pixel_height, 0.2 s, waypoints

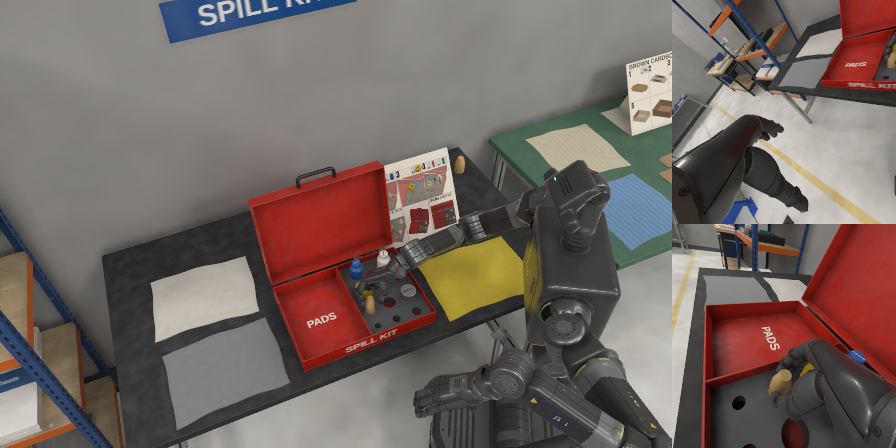R 36 1417 1038, -18 90 -39, -94 -3 34, 27, tips 15 25 124, 24 66 125, 6 68 125, -10 43 56, -22 42 51. L 183 1148 562, 0 100 0, 98 0 -19, 96, tips 15 12 123, 21 -106 124, 4 -106 125, -13 -107 122, -28 -104 102. Base. Camera 1484, -4 71 70, 100 5 0

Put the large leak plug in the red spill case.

R369303061502500499486t501513496i499494499m500492498r500499500l501499501 L446403337500500500500 B500500500
